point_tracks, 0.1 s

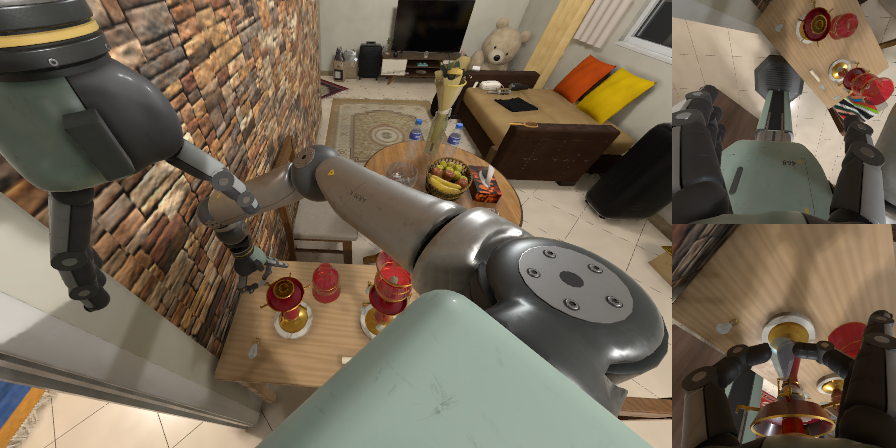R -237 186 785, 13 74 66, 57 -60 56, 20, tips 0 -21 129, 23 90 140, 0 16 130, -23 91 139. L -155 11 243, 0 67 74, 78 -46 42, 126, tips 0 76 145, 23 -74 147, 0 -74 147, -23 -74 147. Base. Camera 858, 0 -67 -74
0: (246.6, 257.2, 0.706)
1: (255.7, 286.3, 0.774)
2: (264.9, 277.2, 0.797)
3: (0.000, -0.021, 0.129)
4: (0.023, 0.090, 0.140)
5: (0.000, 0.016, 0.130)
6: (-0.023, 0.091, 0.139)
10: (86.6, 110.4, 0.154)
11: (246.1, 202.0, 0.274)
12: (87.6, 274.7, 0.212)
13: (0.000, 0.076, 0.145)
14: (0.023, -0.074, 0.147)
15: (0.000, -0.074, 0.147)
16: (-0.023, -0.074, 0.147)
base: (0.000, 0.000, 0.000)

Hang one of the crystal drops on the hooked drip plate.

0: (247.2, 257.4, 0.707)
1: (258.0, 284.6, 0.779)
2: (263.6, 279.0, 0.793)
3: (0.000, -0.018, 0.127)
4: (0.023, 0.092, 0.139)
5: (0.000, 0.011, 0.128)
10: (86.5, 110.4, 0.154)
11: (246.1, 202.0, 0.274)
12: (87.6, 274.7, 0.212)
